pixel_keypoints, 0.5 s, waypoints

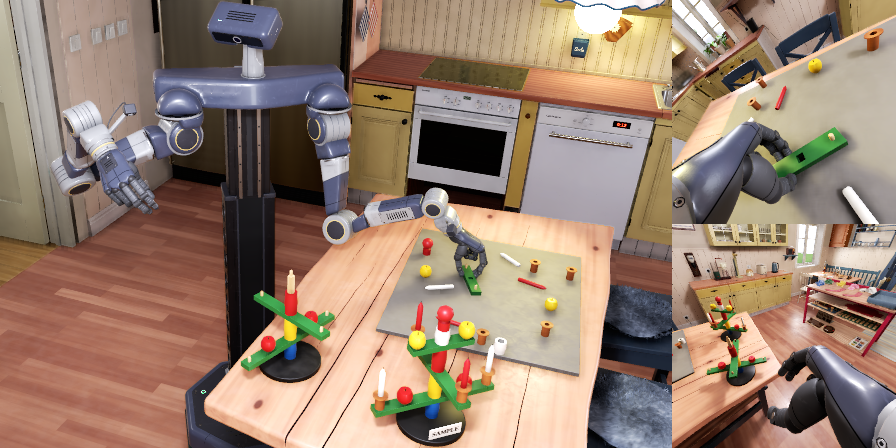R -421 -53 1576, 52 68 52, 25 46 -85, 46, tips 15 16 125, 23 77 126, 6 78 126, -10 40 66, -21 39 59. L 381 139 2006, -4 92 39, -100 -1 -8, 23, tips 15 -29 124, 24 -66 125, 6 -67 125, -10 -40 62, -21 -39 56. Base. Camera 1063, 4 -89 -46

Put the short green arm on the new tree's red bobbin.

R278407500314454502315474498t500500500m500500500r500501500l500501499 L635508495626564495635564494t503477492i498512496m500512496r500499496l500499497
